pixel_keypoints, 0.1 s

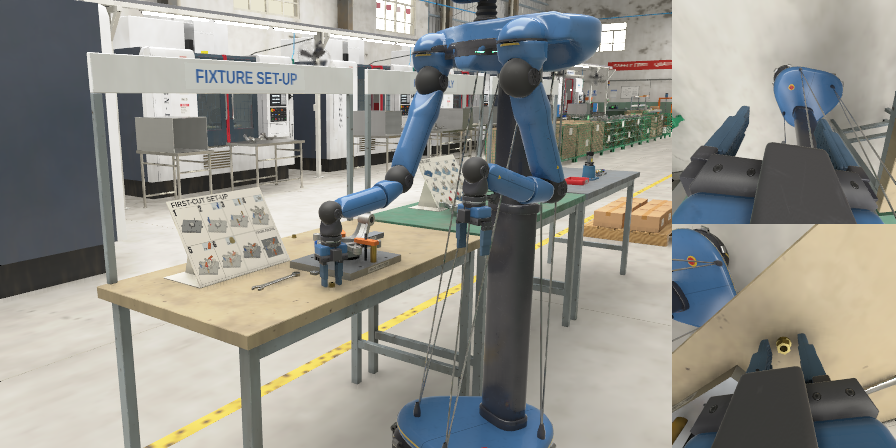R -14 183 1923, 1 98 20, -90 10 -43, 39. L 394 67 1744, 1 98 20, -44 -17 88, 94. Base. Camera 1432, -1 -98 -20

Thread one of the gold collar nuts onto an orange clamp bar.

R494530500498584496491585504 L636472500 B500500500
